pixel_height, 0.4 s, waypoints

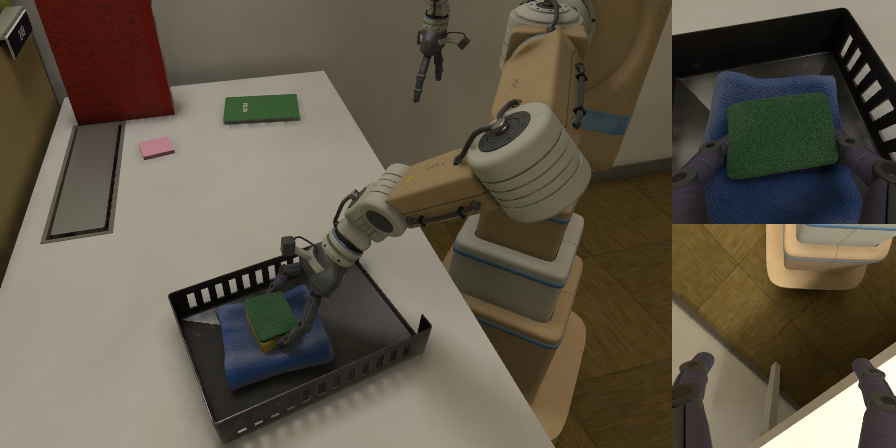R 239 553 1231, 0 100 0, -50 0 -87, 126, tips 0 -74 146, 0 74 147. L -93 626 526, -64 74 -20, -30 0 95, 81, tips 0 49 146, 0 -49 147. Camera 672, 0 64 77, 100 0 0

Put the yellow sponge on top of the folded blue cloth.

R427085119500500500500i500500500 L276316046500500500530t500515499i500486499
